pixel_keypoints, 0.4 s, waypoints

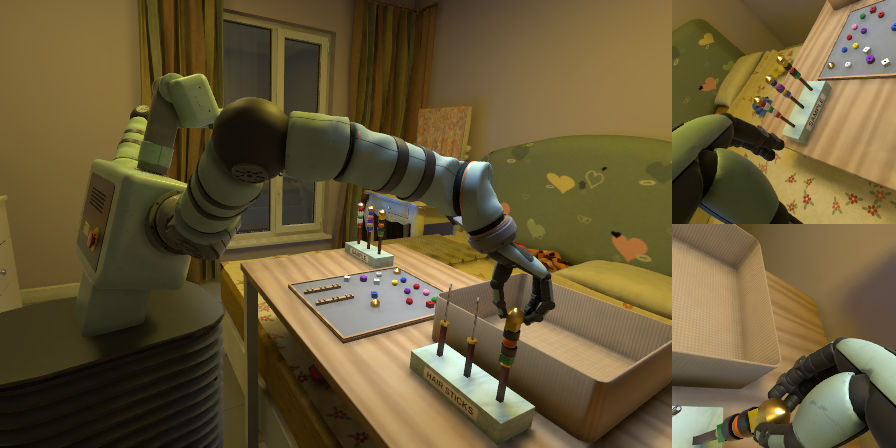R 264 131 528, -6 97 23, 98 10 -17, 18, tips 12 24 104, 18 54 105, 3 55 105. L -244 -179 1257, -5 97 23, -100 -4 -5, 81, tips 13 10 103, 18 -89 104, 3 -90 105. Base. Camera 1209, 5 -97 -23

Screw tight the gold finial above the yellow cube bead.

R691513499670626513684636487t502513496i499492497m500494497 L430370500 B500500500
